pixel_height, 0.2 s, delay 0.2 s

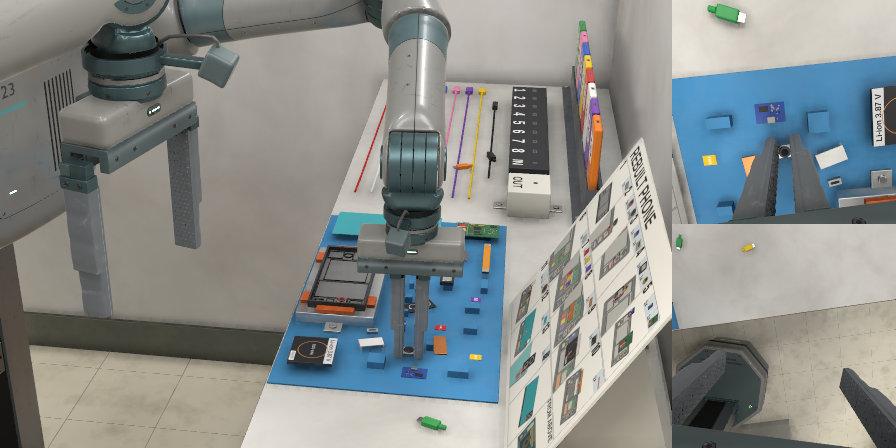R -175 454 846, 0 100 0, -43 0 -90, 128. L 88 753 1176, 0 100 1, -99 0 12, 14. Base. Camera 768, 0 44 90, 100 1 0

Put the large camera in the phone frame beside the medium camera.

L382311041500502500495 B500500500
